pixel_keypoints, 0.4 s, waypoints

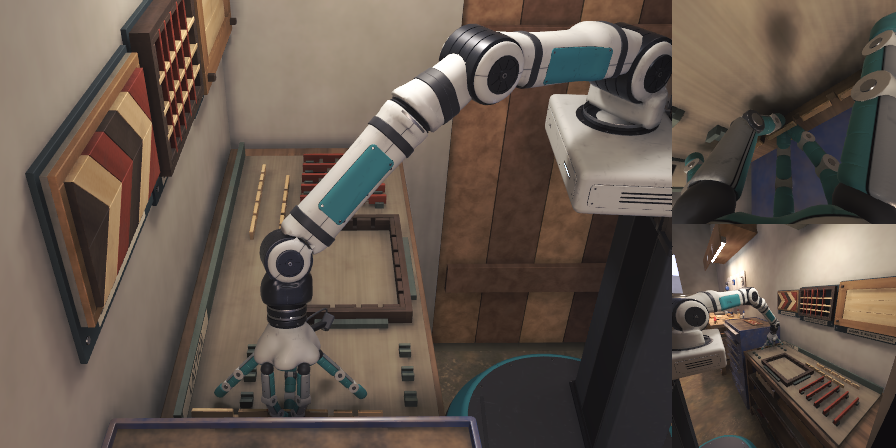R -73 291 1082, 0 97 24, -2 24 -97, 5, tips 0 -11 147, 112 -36 130, 6 8 146, -6 8 146, -113 -36 130. Base. Camera 881, -1 -83 -56

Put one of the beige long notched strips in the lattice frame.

R453628483455728491451745480t500529478i489504509m484479481r516479481l511504509
